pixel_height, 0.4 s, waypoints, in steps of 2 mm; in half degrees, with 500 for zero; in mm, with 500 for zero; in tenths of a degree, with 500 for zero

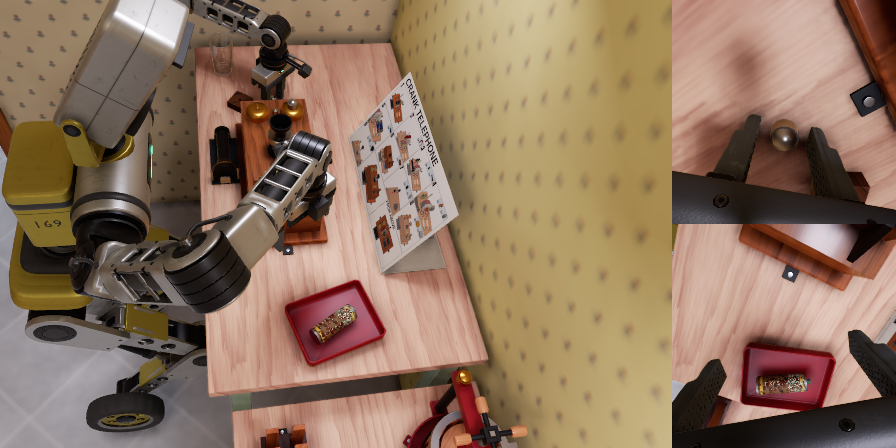R 29 923 613, 0 100 0, 69 0 72, 110. L -52 1091 1113, 0 100 0, -61 0 -79, 42. Base. Camera 1844, 8 83 56, 99 -10 0

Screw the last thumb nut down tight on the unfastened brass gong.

L272096379500498500458 B500500500
